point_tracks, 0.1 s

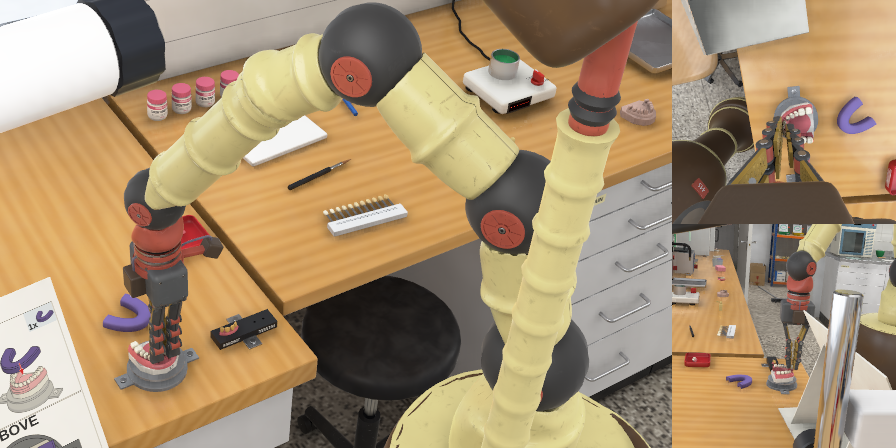R -256 179 1650, -7 77 64, -50 -58 64, 5. Base. Camera 1288, 8 -76 -64
0: (158.5, 284.8, 1.573)
1: (164.6, 350.0, 1.642)
2: (157.6, 338.8, 1.658)
base: (0.000, 0.000, 0.000)

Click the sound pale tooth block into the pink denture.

0: (158.6, 286.8, 1.577)
1: (163.9, 350.5, 1.647)
2: (158.4, 341.7, 1.660)
